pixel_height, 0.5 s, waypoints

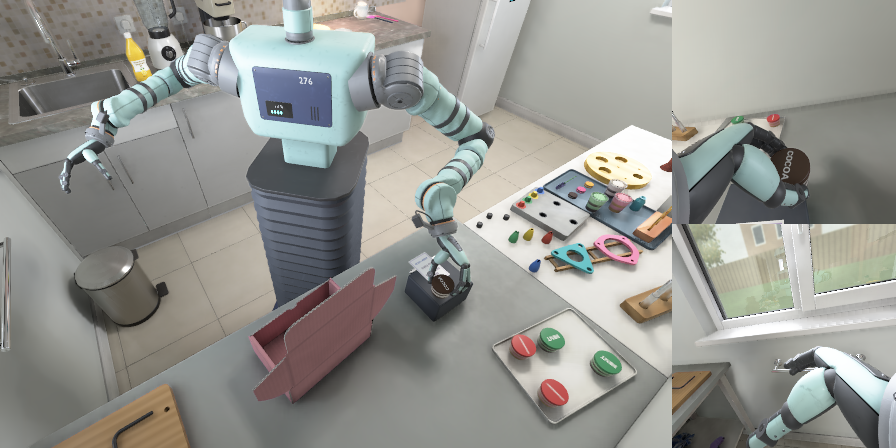R -636 536 682, 36 57 -74, -92 5 -40, 81, tips 13 -10 103, 18 89 104, 3 90 105. L 241 650 445, -33 82 -46, -81 1 59, 41, tips 14 -12 104, 17 -66 105, 3 -65 105. Base. Camera 775, 0 71 70, 100 0 0

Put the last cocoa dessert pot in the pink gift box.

R086181239500500500500 L358276127501492501485t501486498i500509499m500505499 B500500500
